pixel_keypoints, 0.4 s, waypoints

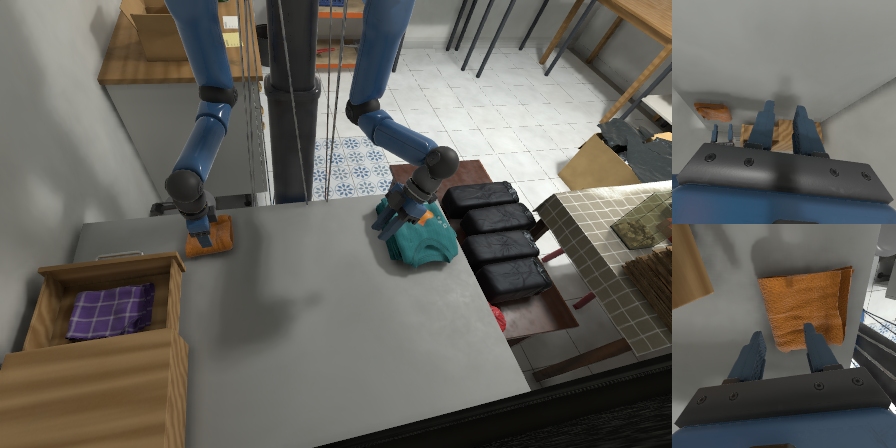R -369 30 944, -12 52 85, -27 -84 48, 50. L 116 18 858, -56 70 44, 36 68 -63, 27. Base. Camera 900, 10 -58 -81

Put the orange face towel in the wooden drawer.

R364491531374540528372505530 L574457500 B500500500
